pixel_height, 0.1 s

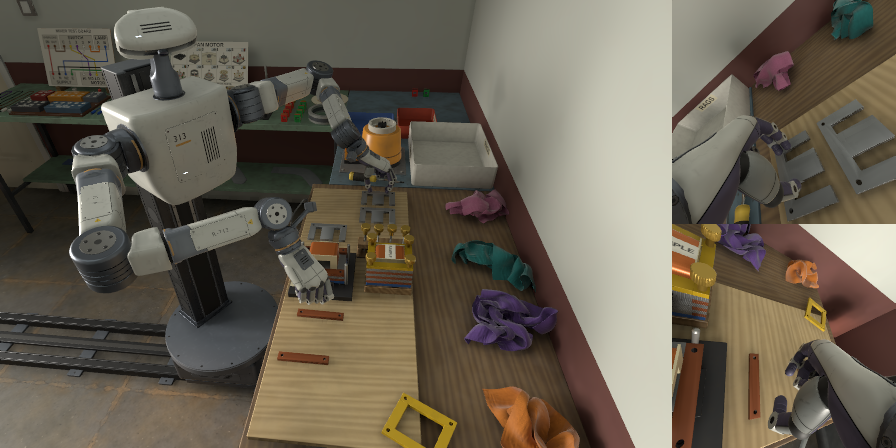R -69 712 654, -8 100 4, 76 8 -64, 18, tips 17 24 106, 17 70 108, 7 44 74, -10 40 66, -21 39 60. L 132 750 1169, 4 100 -1, -100 4 4, 41, tips 15 -19 124, 23 -75 125, 6 -75 125, -10 -40 66, -22 -39 59. Base. Camera 807, -1 61 79, 100 2 0

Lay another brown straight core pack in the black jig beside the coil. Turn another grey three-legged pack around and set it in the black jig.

R307318071497546497501t500500500i500500501m500500500r500500499l499500500 L378188057500500500501t500500500i500500500m500500500r500501500l500501500 B500500500
